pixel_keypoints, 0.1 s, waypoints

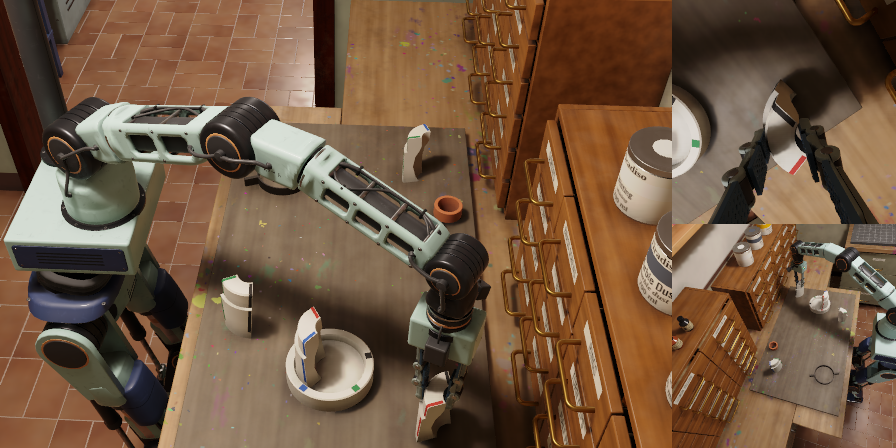R 156 257 1276, -1 72 69, 91 30 -30, 33. Base. Camera 1204, 0 -72 -70

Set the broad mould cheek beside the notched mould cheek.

R595603463583677463593687468 B500500500
